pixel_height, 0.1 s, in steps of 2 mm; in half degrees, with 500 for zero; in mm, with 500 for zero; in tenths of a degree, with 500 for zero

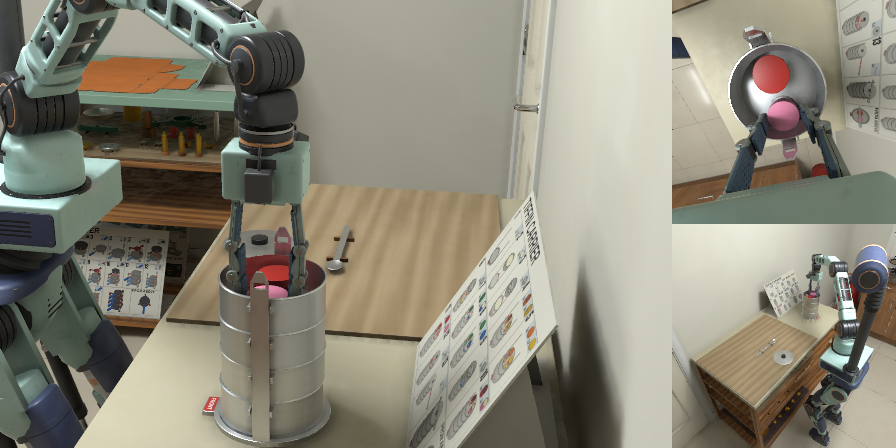R -76 500 1077, 0 100 0, 99 0 -13, 54. Base. Camera 1552, 1 36 93, 100 -2 0

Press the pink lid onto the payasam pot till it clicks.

R267284528500500500511 B500500500
